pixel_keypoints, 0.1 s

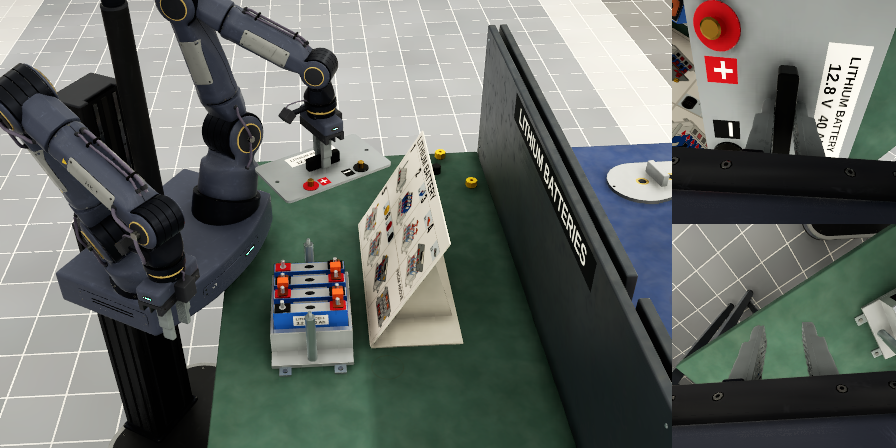R -278 175 1412, 3 80 60, 44 -55 71, 33. L -29 -143 1801, 3 80 61, -53 -50 68, 16. Base. Camera 2071, -3 -80 -60

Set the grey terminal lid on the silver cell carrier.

R331570500 L482334475483402474484409479 B500500500
